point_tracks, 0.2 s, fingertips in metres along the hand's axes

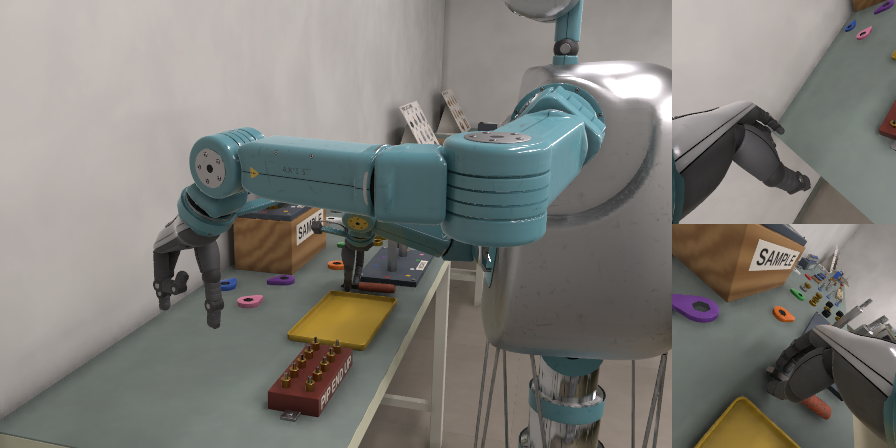R 30 130 1513, -12 95 27, 19 -25 95, 26, tips 15 26 125, 21 68 126, 4 68 125. L -183 104 843, 0 97 25, 79 15 -59, 51, tips 15 -1 125, 15 -92 125, 6 -44 74. Base. Camera 517, 0 -97 -25
0: (355.7, 230.2, 1.480)
1: (346.8, 285.0, 1.491)
2: (350.3, 278.1, 1.535)
3 thumb: (0.015, 0.026, 0.125)
4 index: (0.021, 0.068, 0.126)
5 middle: (0.004, 0.068, 0.125)
10: (181.5, 212.9, 0.813)
11: (206.4, 313.8, 0.822)
12: (168.3, 300.9, 0.864)
13 thumb: (0.015, -0.001, 0.125)
14 index: (0.015, -0.092, 0.125)
15 middle: (0.006, -0.044, 0.074)
base: (0.000, 0.000, 0.000)

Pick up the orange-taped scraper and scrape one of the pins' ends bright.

0: (355.8, 230.6, 1.481)
1: (347.0, 285.2, 1.493)
2: (350.3, 278.7, 1.534)
3 thumb: (0.015, 0.030, 0.125)
4 index: (0.021, 0.064, 0.126)
5 middle: (0.004, 0.065, 0.125)
10: (181.5, 212.9, 0.813)
11: (206.4, 313.7, 0.822)
12: (168.4, 300.8, 0.864)
